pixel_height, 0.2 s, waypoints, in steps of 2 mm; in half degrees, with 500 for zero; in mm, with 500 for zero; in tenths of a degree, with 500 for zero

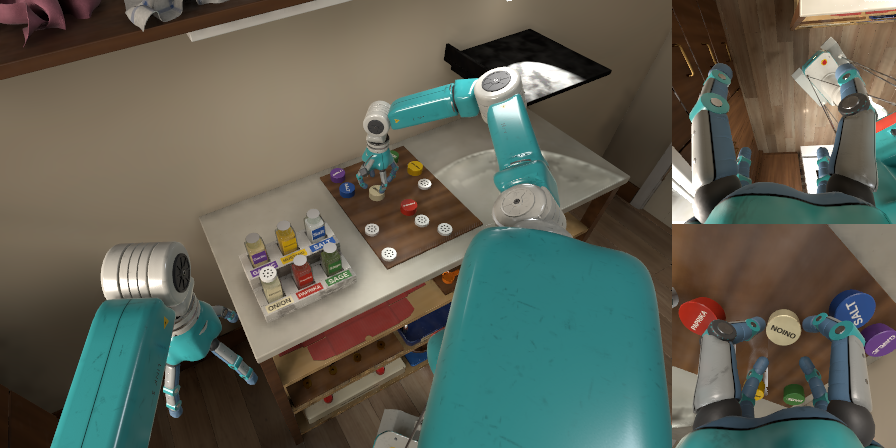R 78 836 897, 1 100 0, -30 0 95, 57, tips 0 -35 123, 35 0 123, 0 35 123, -36 0 123. L -213 571 255, 0 100 0, 36 0 93, 126, tips 0 73 123, 73 0 123, 0 -73 123, -73 0 123. Base. Camera 1659, -4 75 66, 100 5 0

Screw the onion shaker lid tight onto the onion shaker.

R376185404500500500499t500500500i500500500m500500500r500500500 L205359544 B500500500
